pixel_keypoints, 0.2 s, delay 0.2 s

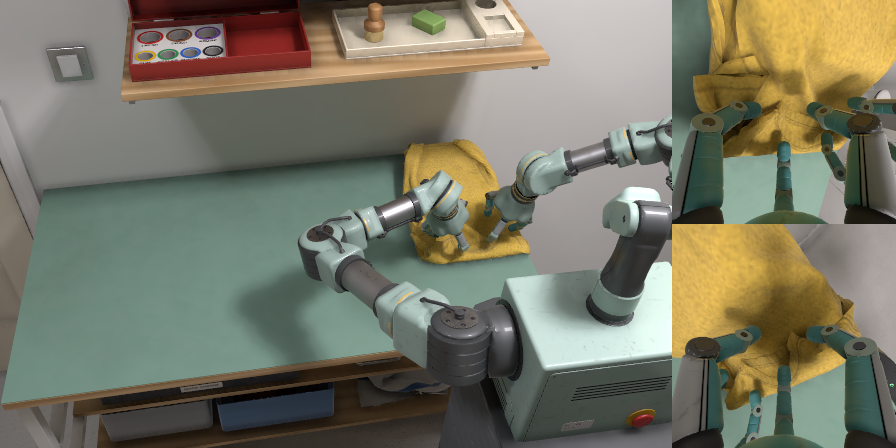R 390 3 1662, -17 47 86, 47 81 -35, 60, tips 0 -38 147, 33 19 147, -33 19 146. L 278 20 1640, 26 35 90, 50 -84 18, 59, tips 0 38 147, 32 -19 147, -32 -19 147. Base. Camera 1993, 1 -71 -70

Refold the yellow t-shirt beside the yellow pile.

R678467504648483504668525503t500500501i500500500m500500500 L609487504622492504606538503t500500500i500500500m500500500 B500500500
